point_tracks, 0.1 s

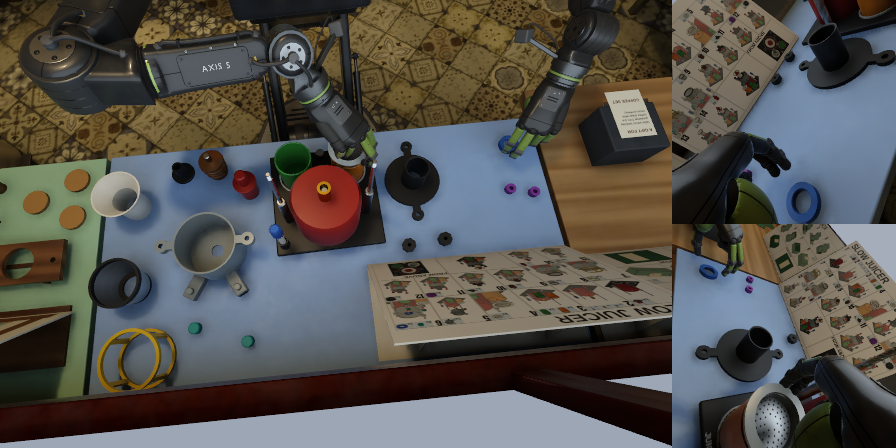R 24 -155 697, 1 30 95, 81 55 -18, 74, tips 15 3 125, 24 92 125, 6 92 125, -10 43 56, -22 42 51. L 401 -194 784, 4 31 95, 43 -86 26, 60, tips 15 -10 125, 24 -84 126, 6 -85 125, -10 -40 66, -21 -39 60. Base. Camera 1513, -2 -29 -96
0: (348.6, 108.1, 0.583)
1: (327.9, 133.0, 0.706)
2: (366.8, 157.3, 0.689)
3: (0.015, 0.003, 0.125)
4: (0.024, 0.092, 0.125)
5: (0.006, 0.092, 0.125)
6: (-0.010, 0.043, 0.056)
7: (-0.022, 0.042, 0.051)
10: (542.3, 101.5, 0.670)
11: (519.8, 121.8, 0.795)
12: (509.1, 150.3, 0.774)
13: (0.015, -0.010, 0.125)
14: (0.024, -0.084, 0.126)
15: (0.006, -0.085, 0.125)
16: (-0.010, -0.040, 0.066)
17: (-0.021, -0.039, 0.060)
base: (0.000, 0.000, 0.000)

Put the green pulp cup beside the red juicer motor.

0: (348.3, 110.1, 0.588)
1: (330.7, 136.4, 0.709)
2: (363.4, 156.8, 0.695)
3: (0.016, 0.023, 0.124)
4: (0.023, 0.083, 0.126)
5: (0.006, 0.083, 0.125)
6: (-0.011, 0.043, 0.055)
7: (-0.021, 0.041, 0.051)
10: (542.4, 101.5, 0.670)
11: (519.9, 121.7, 0.795)
12: (509.2, 150.3, 0.774)
13: (0.015, -0.009, 0.125)
16: (-0.010, -0.040, 0.067)
17: (-0.021, -0.039, 0.059)
